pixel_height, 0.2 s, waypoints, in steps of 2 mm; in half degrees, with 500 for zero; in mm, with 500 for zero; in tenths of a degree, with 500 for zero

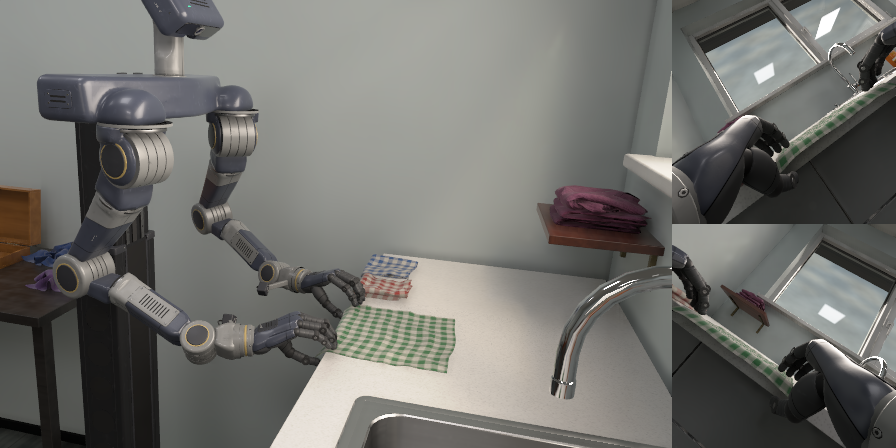R -1 537 1065, 83 56 7, 56 -83 5, 39, tips 15 20 124, 22 74 126, 4 74 125, -13 74 122, -27 76 109. L 55 537 1278, 68 56 -47, -46 83 32, 39, tips 15 -20 125, 21 -74 125, 4 -74 125, -13 -74 122, -28 -76 109. Base. Camera 1442, 1 25 97, 100 -5 0

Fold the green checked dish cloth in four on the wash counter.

R322348453500500500490t500503500i499494499m500495500r500495500l500495500 L348307454500500500490t500495500i500505500m501505501r500505500l500505500 B500500500
